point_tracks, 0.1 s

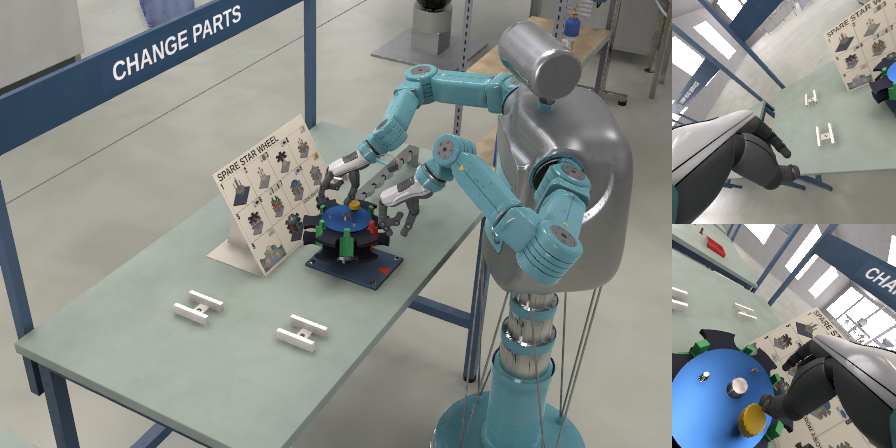R 1 -67 2288, -21 84 50, -97 -9 -24, 30, tips 23 20 123, 15 86 126, 6 43 74. L 128 14 1839, -1 84 54, 100 0 1, 6, tips 15 -32 124, 16 -62 125, 6 -44 74. Base. Camera 1348, 1 -84 -54
0: (344.9, 157.1, 2.229)
1: (344.5, 198.3, 2.294)
2: (326.1, 196.4, 2.282)
3: (0.023, 0.020, 0.123)
4: (0.015, 0.086, 0.126)
5: (0.006, 0.043, 0.074)
10: (398.5, 180.2, 1.774)
11: (401.9, 229.6, 1.839)
12: (389.7, 229.6, 1.839)
13: (0.015, -0.032, 0.124)
14: (0.016, -0.062, 0.125)
15: (0.006, -0.044, 0.074)
base: (0.000, 0.000, 0.000)

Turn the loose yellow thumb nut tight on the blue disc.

0: (349.9, 158.1, 2.231)
1: (352.0, 199.3, 2.298)
2: (329.3, 197.9, 2.280)
3: (0.011, 0.007, 0.123)
10: (398.8, 180.1, 1.774)
11: (402.3, 229.5, 1.839)
12: (389.9, 229.4, 1.839)
15: (0.006, -0.044, 0.073)
